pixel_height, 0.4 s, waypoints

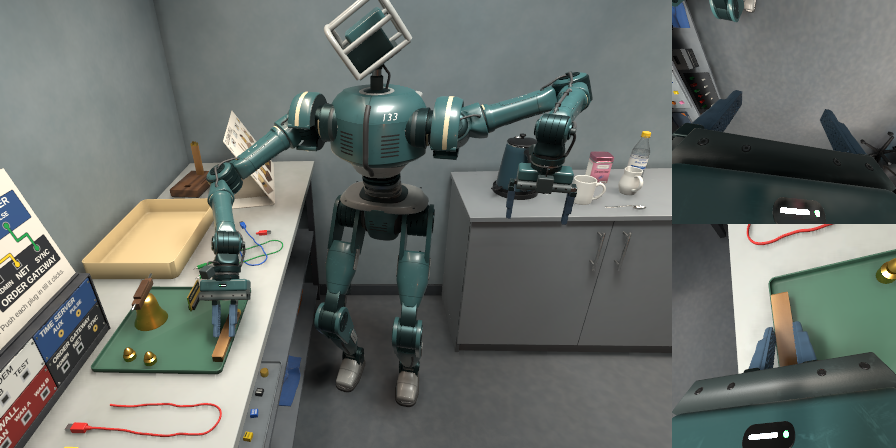R -293 716 787, -1 76 -65, -100 0 2, 25. L 451 514 927, 0 100 0, 95 0 -32, 110. Base. Camera 750, -2 49 87, 100 4 0

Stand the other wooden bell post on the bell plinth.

R219331034500500500496 B500500500
